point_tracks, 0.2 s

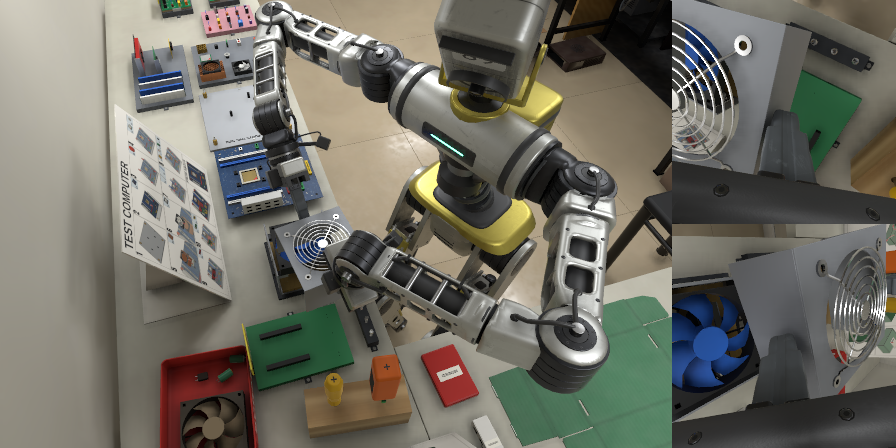R -64 -13 1019, 30 94 18, 30 9 -95, 0. L 10 116 919, -13 33 93, 40 88 -25, 0. Base. Camera 996, -1 -60 -80
0: (284.8, 160.3, 0.997)
1: (302.3, 216.3, 1.028)
2: (304.7, 217.0, 1.009)
10: (351.0, 270.1, 0.807)
11: (342.8, 290.8, 0.917)
12: (338.4, 280.9, 0.922)
base: (0.000, 0.000, 0.000)

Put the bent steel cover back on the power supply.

0: (276.5, 149.7, 1.021)
1: (292.0, 205.5, 1.050)
2: (293.8, 206.1, 1.031)
10: (328.7, 254.4, 0.829)
11: (323.7, 275.7, 0.939)
12: (320.0, 265.9, 0.944)
